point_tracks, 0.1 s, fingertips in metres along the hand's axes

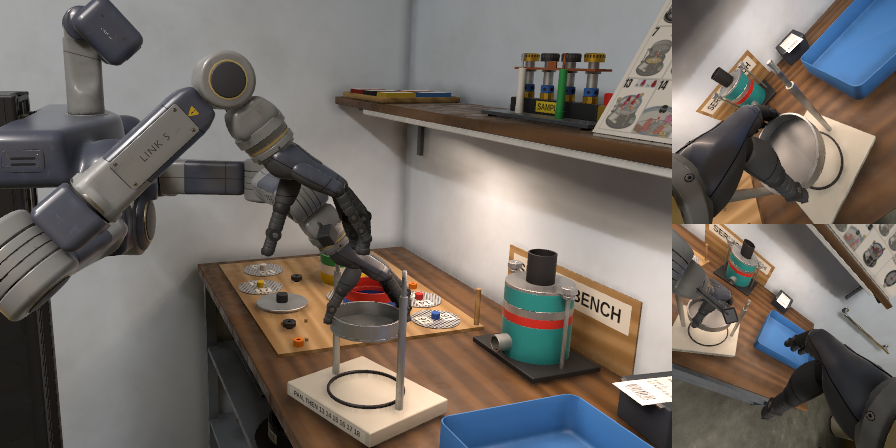R -28 27 877, -2 97 24, 97 -4 24, 96, tips 15 -12 123, 21 106 124, 4 106 125, -13 107 122, -28 104 102. L 53 158 1145, -3 97 24, -99 1 -16, 96, tips 15 19 120, 21 -114 120, 4 -113 123, -13 -109 121, -28 -103 103. Base. Camera 589, 2 -97 -24
0: (313.9, 151.2, 0.849)
1: (268.4, 246.1, 0.863)
2: (356.2, 241.6, 0.891)
3 thumb: (0.015, -0.012, 0.123)
4 index: (0.021, 0.106, 0.124)
5 middle: (0.004, 0.106, 0.125)
6 ring: (-0.013, 0.107, 0.122)
7 little: (-0.028, 0.104, 0.102)
10: (369.3, 248.5, 1.116)
11: (332.5, 318.1, 1.135)
12: (399.9, 315.6, 1.154)
13 thumb: (0.015, 0.019, 0.120)
14 index: (0.021, -0.114, 0.120)
15 middle: (0.004, -0.113, 0.123)
16 ring: (-0.013, -0.109, 0.121)
17 little: (-0.028, -0.103, 0.103)
base: (0.000, 0.000, 0.000)

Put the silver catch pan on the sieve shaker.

0: (313.9, 151.1, 0.849)
1: (268.4, 246.0, 0.863)
2: (356.2, 241.5, 0.892)
10: (368.5, 277.1, 1.127)
11: (332.1, 345.4, 1.148)
12: (398.8, 342.5, 1.167)
13 thumb: (0.010, -0.004, 0.124)
14 index: (0.018, -0.091, 0.126)
15 middle: (0.005, -0.099, 0.125)
16 ring: (-0.010, -0.098, 0.124)
17 little: (-0.029, -0.104, 0.102)
